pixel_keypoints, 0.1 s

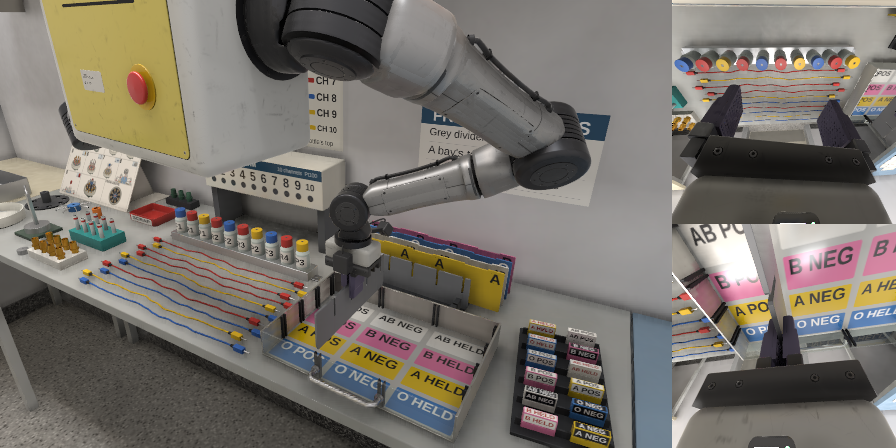R 34 126 875, 2 91 41, 84 21 -49, 4. L -254 -197 1161, 9 90 42, 75 21 -62, 94. Base. Camera 609, -1 -91 -41

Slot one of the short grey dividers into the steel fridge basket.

R516519503512597502520601505 L394317500 B500500500
